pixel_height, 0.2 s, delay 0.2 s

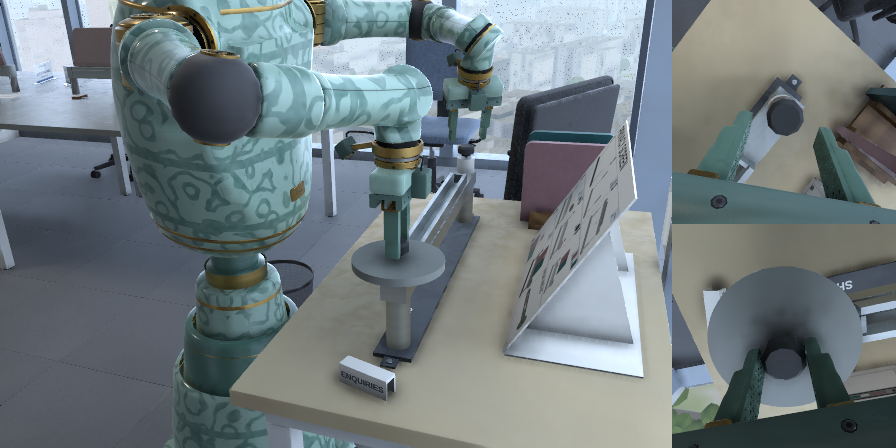R 71 383 843, -1 100 0, 36 1 93, 35. L 261 351 1317, -2 96 27, 100 -1 9, 54. Base. Camera 559, -2 38 92, 100 4 0

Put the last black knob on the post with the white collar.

R396242177500500500465 L466128217491438497500 B500500500
